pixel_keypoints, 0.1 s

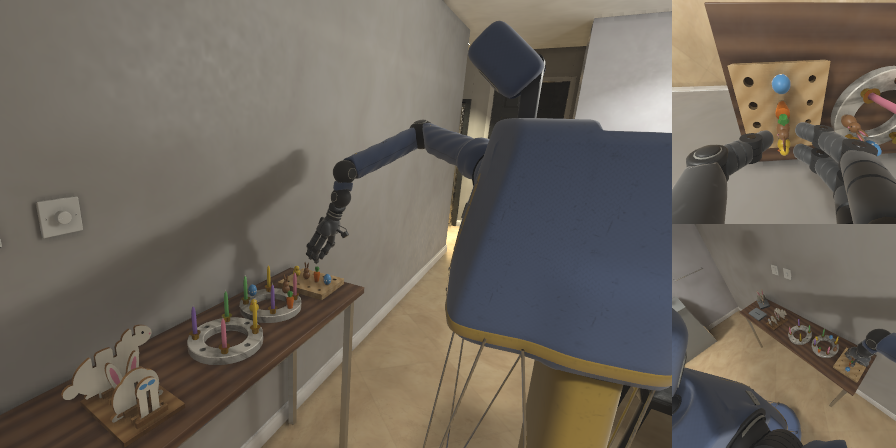R -71 128 1499, -34 87 36, -56 12 -82, 27, tips 0 -25 177, 15 24 178, -15 24 178. Base. Camera 659, 3 -96 -26

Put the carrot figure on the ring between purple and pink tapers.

R491510501486546504477549498t500500500i500500500m500499500 B500500500
